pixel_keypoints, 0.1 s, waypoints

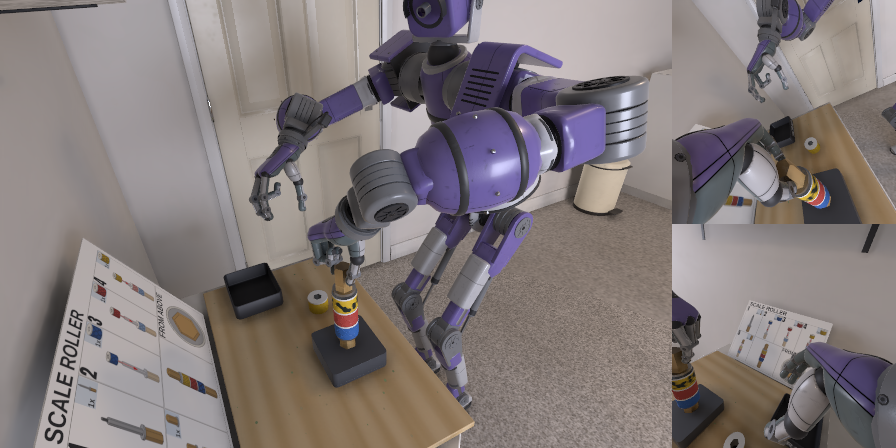R -106 -30 789, 21 97 12, -82 25 -52, 64, tips 15 8 124, 24 86 125, 6 86 125, -10 40 66. L 10 81 627, 6 86 51, 67 35 -66, 12, tips 15 -28 124, 16 -67 125, 7 -44 68, -10 -40 59. Base. Camera 607, -7 -86 -51

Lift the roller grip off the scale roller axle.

R435392500467469502429484498t500500500i500500500m500500500r500500500 L500476498511572512499570485t502488497i501513496m500500496r500499497 B500500500
